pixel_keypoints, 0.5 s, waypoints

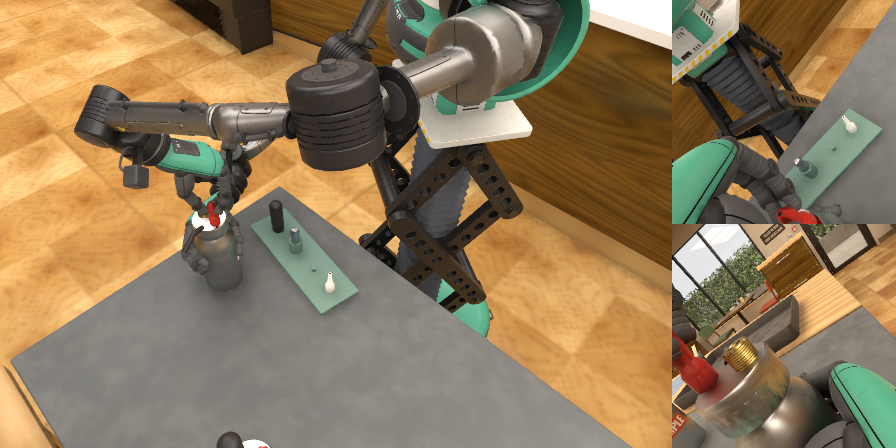R -210 59 891, 44 81 -38, -89 33 -32, 49, tips 16 13 123, 22 75 125, 5 78 124, -12 82 121, -27 86 108. L -206 -28 804, -3 66 75, -91 28 -29, 5, tips 16 -37 123, 23 -58 125, 5 -56 124, -10 -43 56, -22 -42 50. Base. Camera 794, 1 -67 -74

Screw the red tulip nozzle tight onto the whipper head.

R362469501398540498370556504t502541491i499478496m500485495r500492499l500499500 L362386502369470507381473495t499474488i497516494m500512494r500501500l501500500 B500500500
